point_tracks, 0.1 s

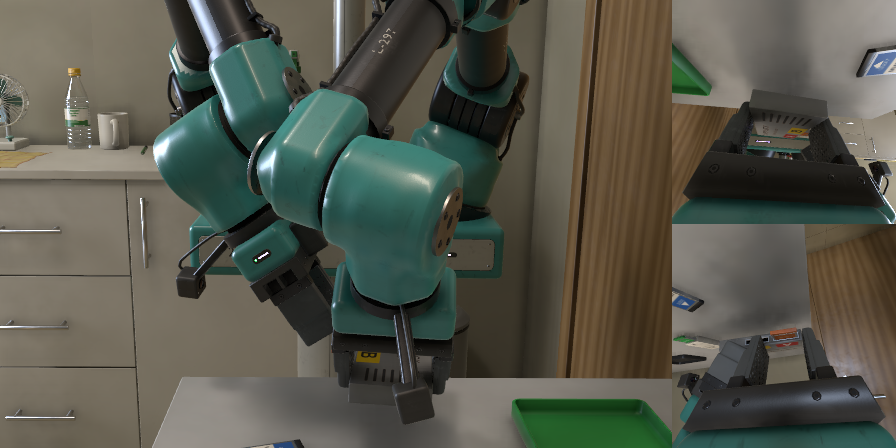R -14 89 758, 55 82 14, 9 -23 97, 44. L 49 123 682, 3 72 69, -99 -5 10, 69. Camera 345, 1 -97 -23
0: (250.2, 212.8, 0.740)
1: (316.6, 326.7, 0.727)
2: (324.0, 304.0, 0.788)
10: (394.5, 270.3, 0.599)
11: (340.2, 360.4, 0.686)
12: (442.8, 367.9, 0.677)

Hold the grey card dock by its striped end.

0: (224.1, 185.6, 0.737)
1: (290.1, 299.8, 0.723)
2: (299.7, 279.1, 0.785)
10: (399.4, 272.9, 0.599)
11: (348.2, 363.5, 0.685)
12: (439.4, 369.2, 0.679)
